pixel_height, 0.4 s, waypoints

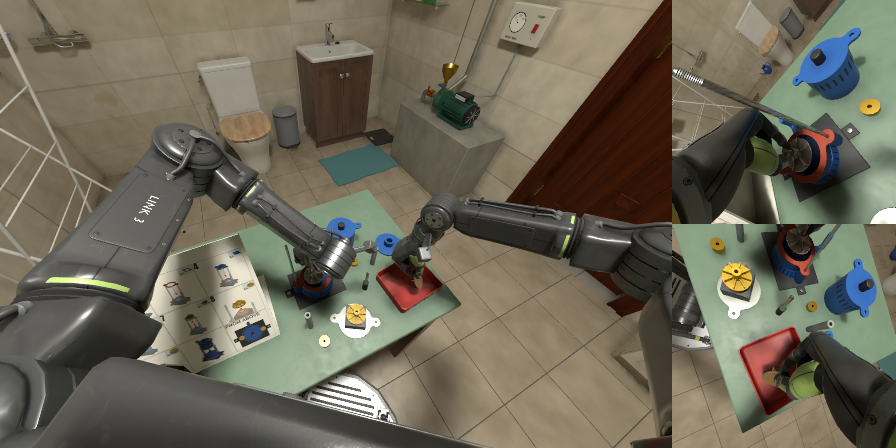R 214 574 299, 42 86 -29, -78 51 37, 0, tips 15 39 124, 17 52 126, 6 45 63, -10 43 56, -22 42 51. L -63 576 320, -16 98 -7, 41 0 -91, 0, tips 15 -36 124, 16 -54 126, 7 -45 63, -10 -43 56, -22 -42 51. Base. Head 11 50. Camera 663, 0 77 64, 100 0 0

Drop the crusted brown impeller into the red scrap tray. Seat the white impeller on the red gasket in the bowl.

R410279052500500500500t502508497i502491496m500500500r500500500l501500500 L315269073503500503500t501491497i501509497m500501501r500500500l500500500 B500500500 E499500
